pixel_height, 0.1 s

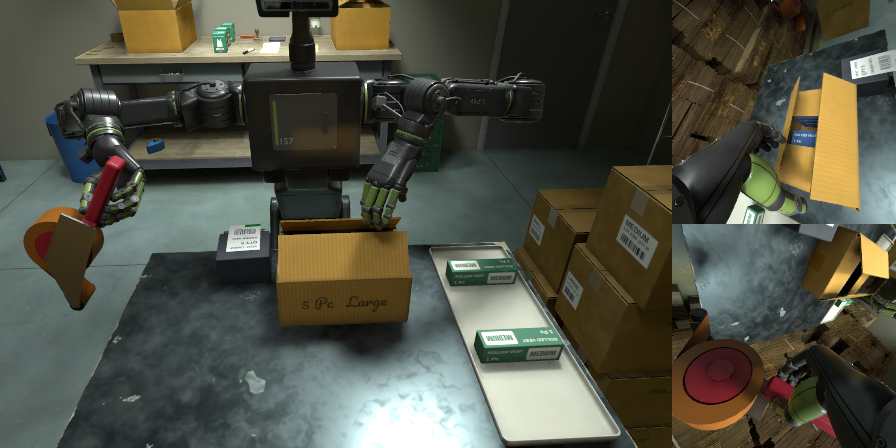R -391 382 654, -14 23 -96, 79 61 3, 16, tips 17 28 124, 25 60 126, 4 59 125, -12 58 122, -27 56 109. L 99 456 798, 10 99 11, 72 -15 68, 84, tips 15 3 125, 21 -96 125, 4 -97 125, -12 -97 122, -28 -97 106. Base. Camera 680, 0 53 85, 100 0 0

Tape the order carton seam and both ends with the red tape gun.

R092207305498500511485t498532487i495480492m500494498r500498499l500499500 L385207224500500500499t500499500i500501500m500501500r500500500l500500500 B500500500
